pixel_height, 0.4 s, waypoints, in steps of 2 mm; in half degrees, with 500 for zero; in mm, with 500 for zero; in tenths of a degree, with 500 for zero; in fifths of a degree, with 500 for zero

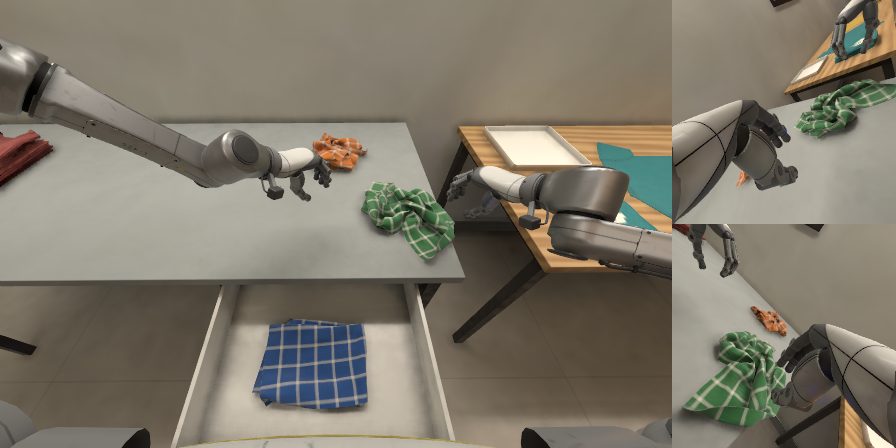R 302 428 437, -16 95 28, -47 -32 82, 34, tips 15 27 134, 25 76 135, 7 76 135, -11 76 131. L -51 416 479, 21 96 21, -67 29 -68, 40, tips 14 -23 134, 25 -79 136, 6 -79 135, -11 -79 131. Base. Head 0 49. Camera 1364, 0 75 66, 100 0 0

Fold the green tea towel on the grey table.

R433246426472479481498t500500500i500498500m500498500r500499500 L315188474t500500500m500500500r500501500 B500500500 E500500
